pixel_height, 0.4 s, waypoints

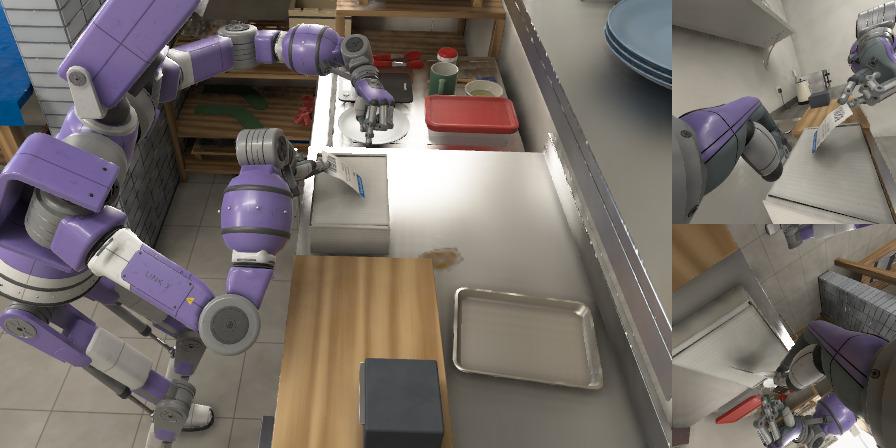R -28 727 949, 75 30 59, -57 75 34, 0, tips 15 35 125, 17 48 125, 6 45 63, -10 43 56. L 76 743 1067, -5 80 -59, -45 51 73, 0, tips 21 -44 80, 17 -47 124, 6 -44 75, -10 -41 66. Base. Camera 885, 0 68 73, 100 0 0

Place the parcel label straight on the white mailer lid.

R333165150500508481501t500502499i500502500m500500500r500500500 L371136145500500500500t500500500i499499501m500500500r500500500 B500500500
